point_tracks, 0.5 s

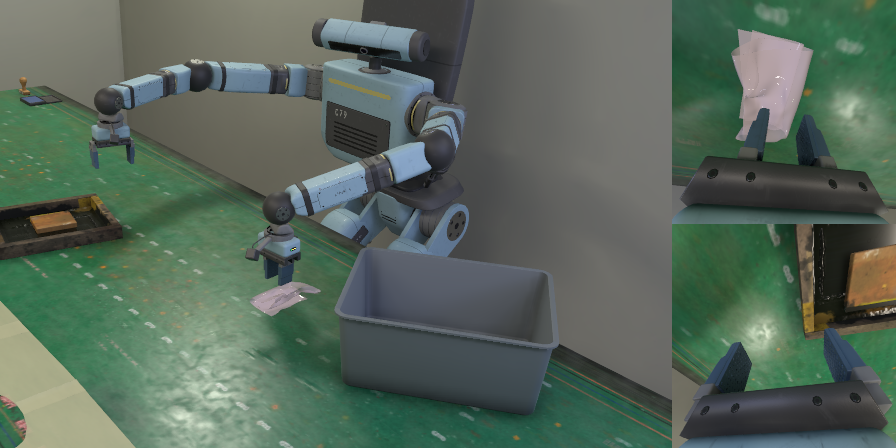R -639 -182 2169, -5 92 40, -85 17 -49, 90. L -137 122 1799, -4 91 40, -73 -30 61, 36. Camera 896, 5 -91 -40
0: (109.0, 119.0, 2.121)
1: (130.9, 157.1, 2.196)
2: (92.7, 162.1, 2.142)
10: (278.0, 228.4, 1.750)
11: (269.5, 270.4, 1.816)
12: (285.6, 278.4, 1.782)

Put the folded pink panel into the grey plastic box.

0: (108.9, 119.3, 2.120)
1: (130.8, 157.4, 2.195)
2: (92.7, 162.4, 2.141)
10: (275.7, 243.8, 1.763)
11: (265.6, 284.4, 1.830)
12: (285.0, 293.5, 1.794)
